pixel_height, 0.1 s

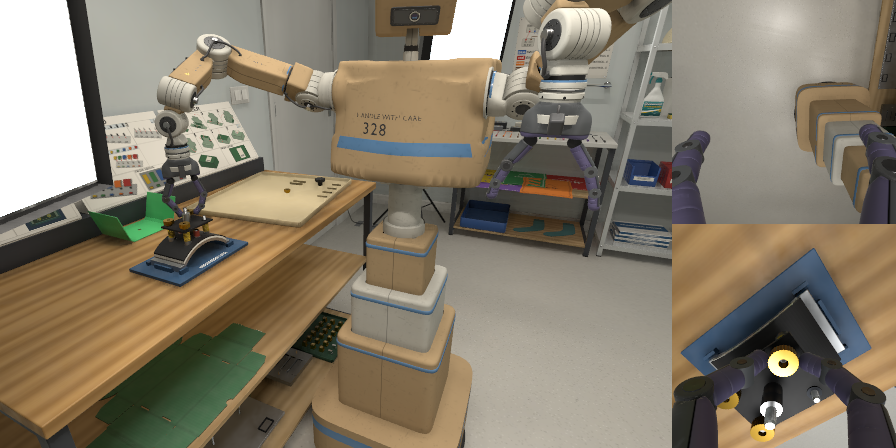R -411 360 991, 1 100 0, 90 -1 43, 26, tips 0 -22 146, 0 20 146. L 329 201 596, 0 100 0, -90 0 44, 126, tips 0 75 146, 0 -74 147. Base. Camera 485, -1 38 93, 100 2 0

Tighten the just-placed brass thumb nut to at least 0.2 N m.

R187210126499442501502t500499500i500501500 L540195285500500500500 B500500500
